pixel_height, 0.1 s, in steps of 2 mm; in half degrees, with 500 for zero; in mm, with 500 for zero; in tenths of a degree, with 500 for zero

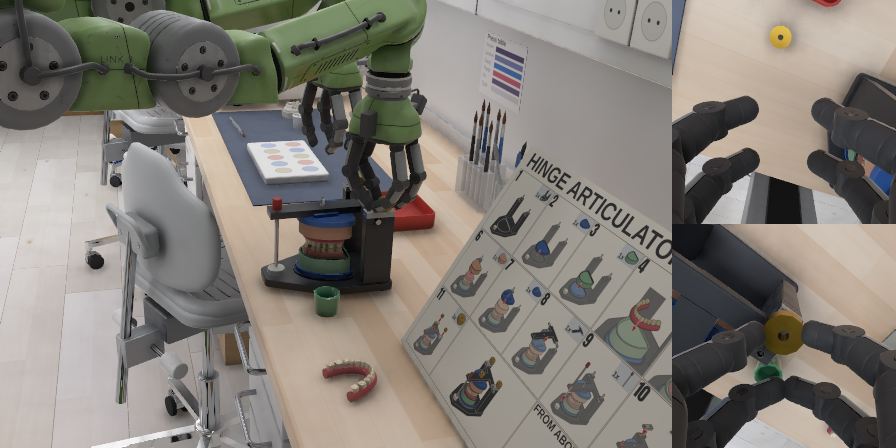R 77 399 980, 0 100 0, 81 0 -59, 18, tips 19 -17 147, 18 17 146, -18 6 143, -18 -6 143. L 6 381 1185, 0 100 0, 58 0 -81, 31, tips 18 24 147, 18 -23 147, -18 -23 147, -18 24 146. Base. Camera 1396, 2 41 91, 100 -4 0

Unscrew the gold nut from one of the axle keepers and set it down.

R380199499500500500486t500504498i500495498m500498499r500502499 L330139508500500500501t500500500i500499500m500500500r500500500 B500500500
